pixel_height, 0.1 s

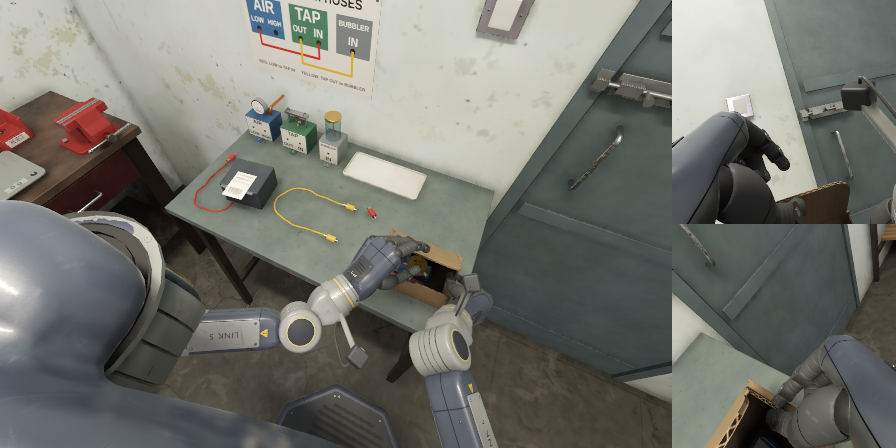R 256 598 278, -5 53 85, 97 23 -8, 0, tips 16 37 124, 16 53 126, 6 45 65, -10 43 57, -22 41 52. L 148 480 258, 83 44 35, -25 85 -47, 17, tips 15 -24 124, 15 -70 126, 7 -44 74, -10 -40 66, -22 -39 59. Base. Head 26 55. Camera 706, 0 82 57, 100 0 0

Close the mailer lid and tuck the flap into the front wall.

R454278106499499500500t500509497i501493498m500500499r500500500l500500500 L419256208501499499501t500499500i500500500m500500499r500500500l500500500 B500500500
